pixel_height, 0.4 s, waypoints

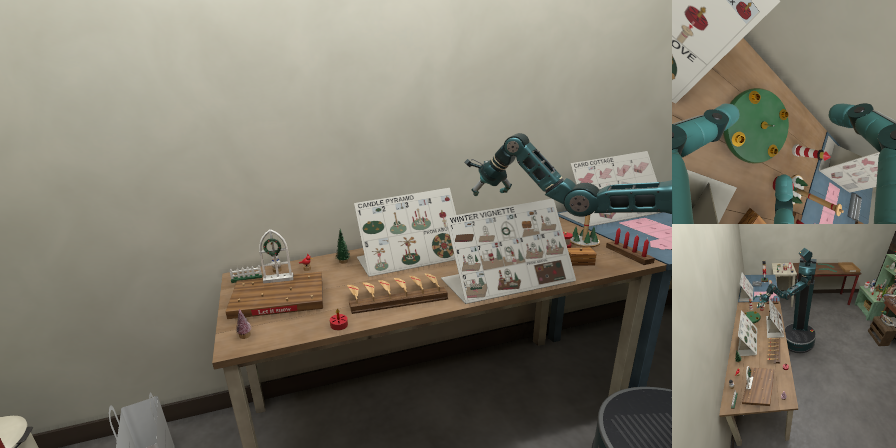R 538 472 1488, 13 65 75, 87 -44 23, 92, tips 0 -55 152, 47 27 152, -47 27 153. Base. Camera 783, -4 36 93, 100 10 0

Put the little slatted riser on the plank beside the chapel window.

R487184310502500500501t500500500i500500500m500500500 B399501486
